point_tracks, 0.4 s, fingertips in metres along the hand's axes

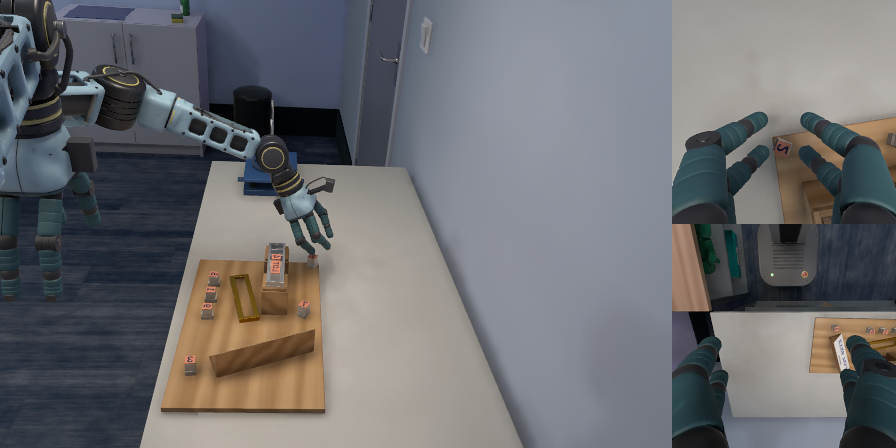R -291 25 580, -8 85 52, -8 -52 85, 112, tips 19 -66 131, 19 66 131, -19 66 131, -19 -66 131. L -35 36 1213, 43 80 42, -11 51 -86, 29, tips 19 23 131, 19 -23 131, -19 -22 131, -19 23 131. Camera 746, 8 -85 -52
0: (31.2, 139.3, 0.518)
1: (30.9, 286.1, 0.524)
2: (74.7, 214.5, 0.636)
3 thumb: (0.019, -0.066, 0.131)
4 index: (0.019, 0.066, 0.131)
5 middle: (-0.019, 0.066, 0.131)
6 ring: (-0.019, -0.066, 0.131)
10: (293.4, 194.0, 1.163)
11: (317.2, 245.7, 1.192)
12: (320.3, 233.7, 1.234)
13 thumb: (0.019, 0.023, 0.131)
14 index: (0.019, -0.023, 0.131)
15 middle: (-0.019, -0.022, 0.131)
16 ring: (-0.019, 0.023, 0.131)

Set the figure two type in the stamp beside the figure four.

0: (30.8, 139.3, 0.518)
1: (30.5, 286.1, 0.524)
2: (74.4, 214.4, 0.636)
10: (293.2, 198.4, 1.167)
11: (317.4, 249.3, 1.198)
12: (320.1, 237.1, 1.240)
15 middle: (-0.019, -0.023, 0.131)
